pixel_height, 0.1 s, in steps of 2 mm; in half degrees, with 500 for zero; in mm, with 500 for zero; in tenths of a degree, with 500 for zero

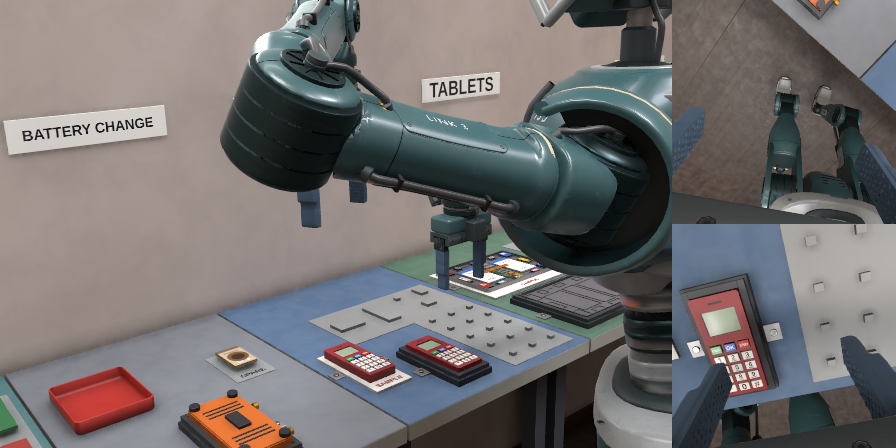R 210 437 1239, 0 100 0, 80 0 60, 80. L -8 190 809, 1 100 0, 45 -1 89, 110. Base. Camera 1401, -1 26 97, 100 4 0

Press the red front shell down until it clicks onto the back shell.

done
